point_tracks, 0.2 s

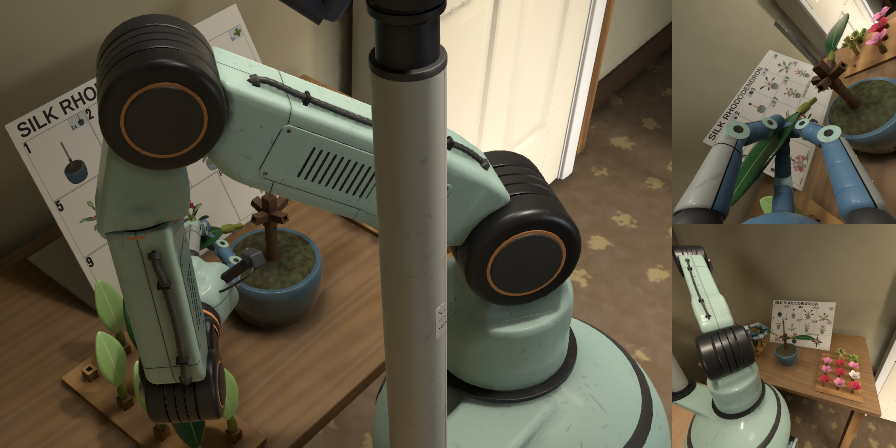R -162 14 1222, -2 -62 79, 18 77 61, 0, tips 0 -8 146, 0 7 141, -8 2 146. Base. Camera 1016, 0 -75 -66
0: (195.6, 300.1, 1.128)
1: (201.9, 228.1, 1.216)
2: (206.1, 240.5, 1.228)
3: (0.000, -0.008, 0.146)
4: (0.000, 0.007, 0.141)
5: (-0.008, 0.002, 0.146)
base: (0.000, 0.000, 0.000)

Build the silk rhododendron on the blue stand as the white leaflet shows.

0: (200.3, 305.3, 1.129)
1: (200.1, 224.5, 1.208)
2: (213.7, 249.1, 1.234)
3: (0.002, 0.018, 0.127)
4: (-0.017, -0.010, 0.125)
5: (0.020, -0.008, 0.126)
